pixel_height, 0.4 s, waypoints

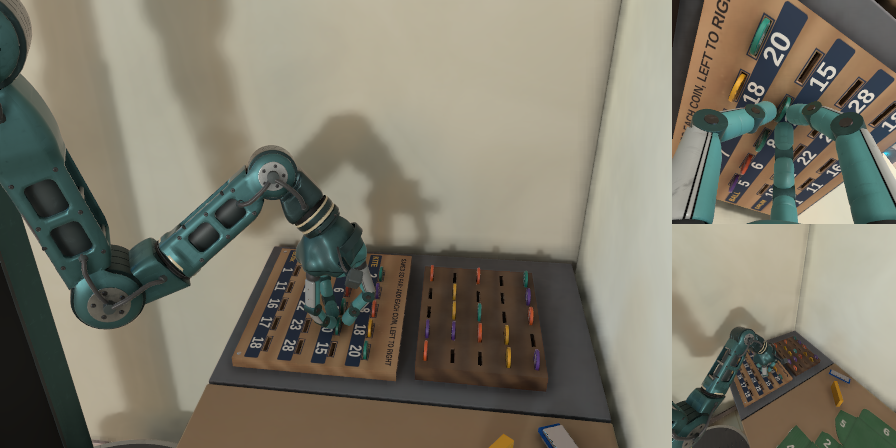R -23 588 773, 2 100 0, -99 2 17, 10, tips 0 -17 152, 10 6 151, -10 6 151. Base. Camera 628, -2 49 87, 100 4 0

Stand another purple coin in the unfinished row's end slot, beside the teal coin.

R357301071500500500512t500497500i506504501m492504501 B500500500
